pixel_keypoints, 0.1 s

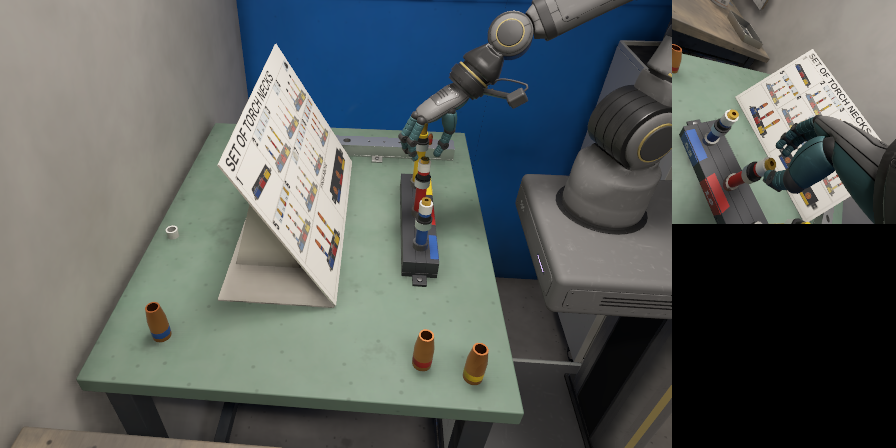R 151 -121 857, -8 77 64, -96 11 -25, 30, tips 13 18 104, 20 61 105, 5 60 105. Base. Camera 627, 0 -77 -64

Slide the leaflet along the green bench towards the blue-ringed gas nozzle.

R604285496601385495576388497t500501500i500501500m501500500 B500500500
